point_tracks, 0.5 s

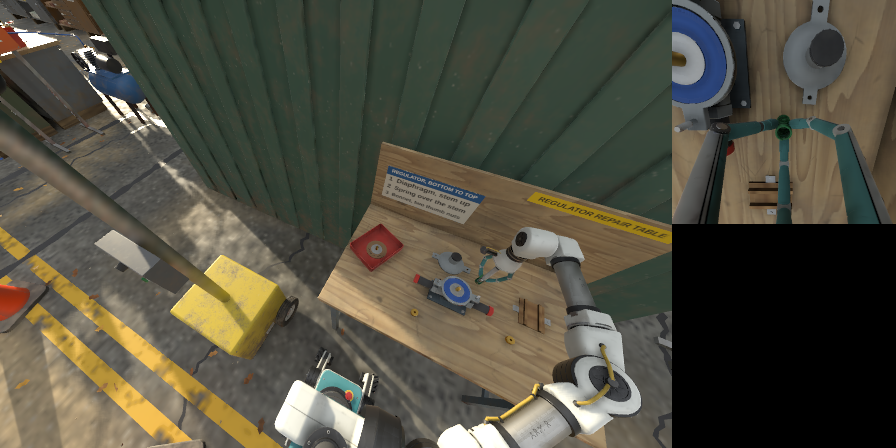R 597 220 912, 1 58 82, 84 -45 31, 18, tips 0 -16 199, 13 8 199, -14 8 199. Base. Camera 944, -1 -58 -82
0: (499.2, 264.7, 0.813)
1: (478.7, 279.7, 0.906)
2: (484.7, 274.7, 0.918)
3: (0.000, -0.016, 0.199)
4: (0.013, 0.008, 0.199)
5: (-0.014, 0.008, 0.199)
base: (0.000, 0.000, 0.000)

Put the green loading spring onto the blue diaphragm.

0: (493.3, 263.6, 0.719)
1: (472.4, 279.4, 0.814)
2: (476.6, 276.0, 0.821)
3: (0.000, -0.001, 0.194)
4: (-0.006, -0.005, 0.191)
5: (0.004, -0.004, 0.191)
